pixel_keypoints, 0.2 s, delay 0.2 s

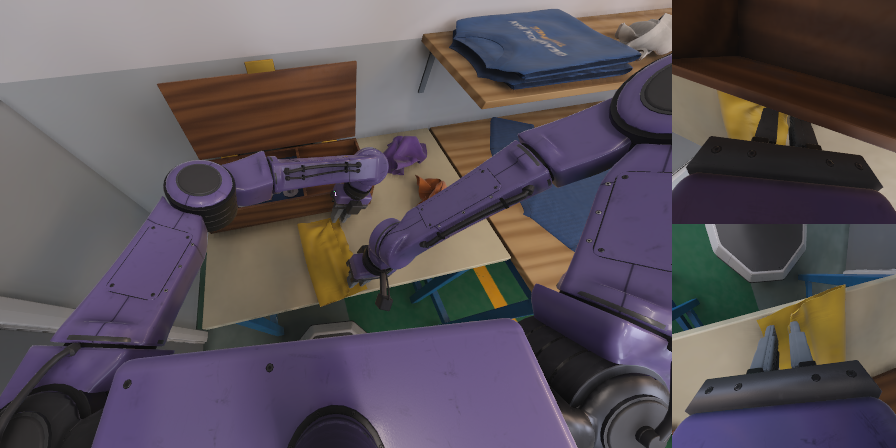R 52 146 583, -27 53 81, -94 5 -34, 20. L 8 -21 679, -32 53 78, 92 -1 39, 20. Base. Head -6 60. Camera 608, 0 -50 -87

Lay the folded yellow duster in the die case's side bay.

R541544446533572459518575465 L519440447514481459501482463 B500500500
